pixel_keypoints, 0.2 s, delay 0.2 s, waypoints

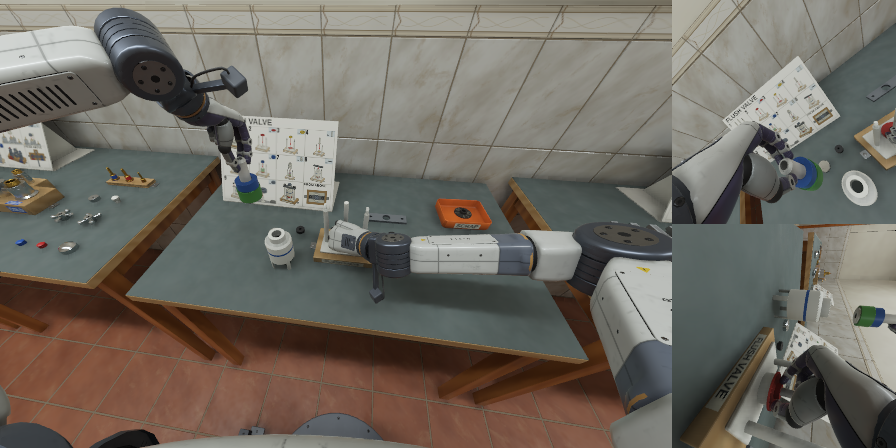R 26 38 643, 9 -13 99, -99 -11 7, 15, tips 13 25 125, 15 66 126, 6 44 68, -10 41 61, -22 40 55. L -207 -134 482, 0 71 70, -13 70 -71, 18, tips 15 -28 124, 24 -61 125, 6 -61 125, -10 -43 56, -22 -42 51. Base. Head 3 45. Camera 541, 0 -71 -70

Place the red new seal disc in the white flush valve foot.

R505532501516520500500517502t502495500i500510499m500499505r500499505l501499503 L384314499402409511406401489t501493498i499506498m500503499r500500501l500500500 B500500500 E499500
